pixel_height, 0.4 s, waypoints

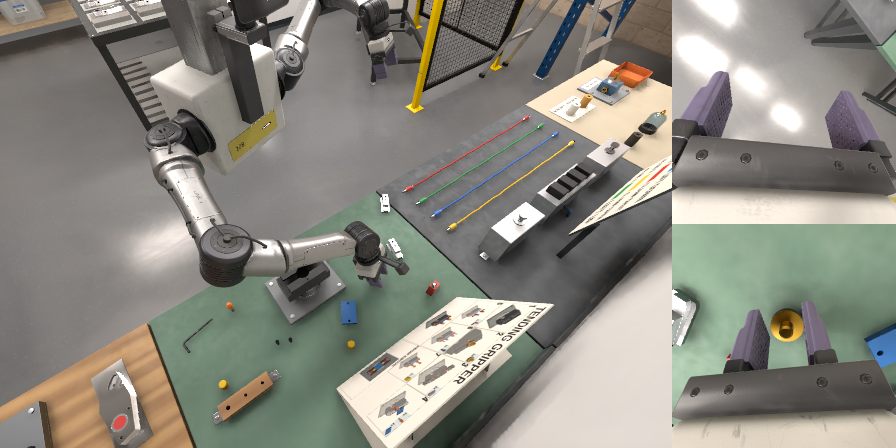R 118 831 412, 34 93 -14, -39 0 -92, 34. L 174 573 1084, 34 92 -18, -41 -3 -91, 94. Base. Camera 868, 0 81 59, 100 0 0

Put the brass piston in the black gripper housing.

R377276038500500500466 L386067295 B500500500
